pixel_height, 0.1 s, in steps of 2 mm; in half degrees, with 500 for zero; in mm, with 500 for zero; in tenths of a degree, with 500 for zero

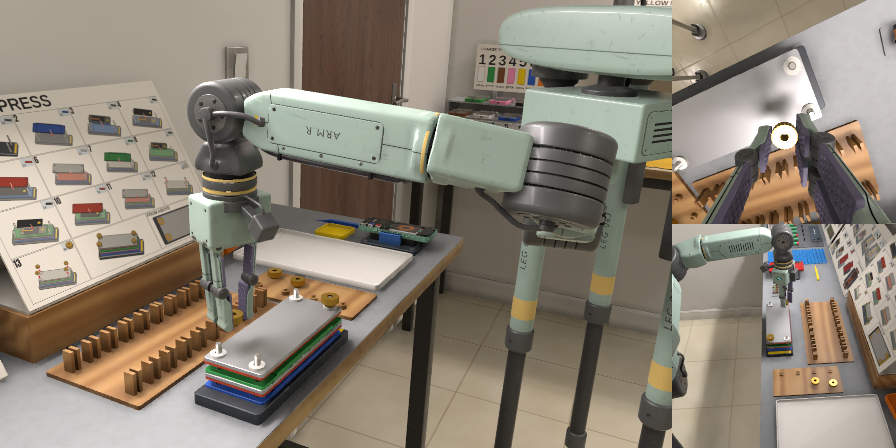R -117 348 725, 0 100 1, -77 1 -64, 24. Base. Camera 1306, 1 31 95, 100 -3 0

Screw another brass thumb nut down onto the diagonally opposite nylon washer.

R219319477499472501489 B500500500
